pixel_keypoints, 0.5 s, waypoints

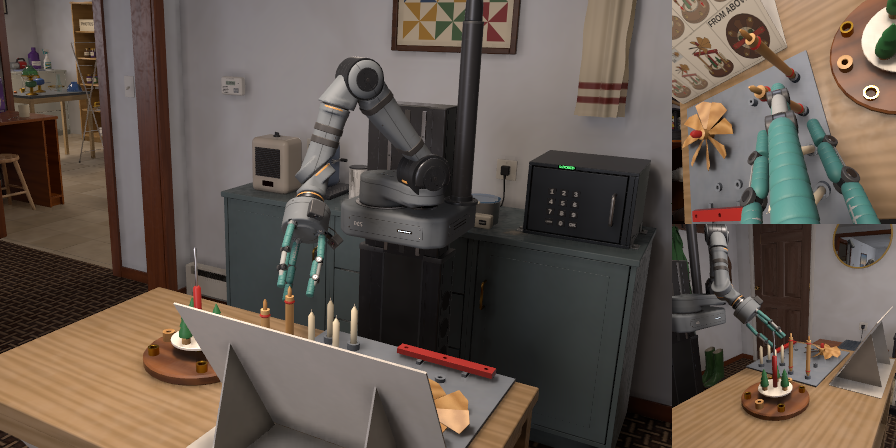R -88 132 1400, -14 83 -54, -99 -6 16, 56. Base. Camera 675, 2 -96 -27

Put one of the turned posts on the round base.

R459572471468653470430648470
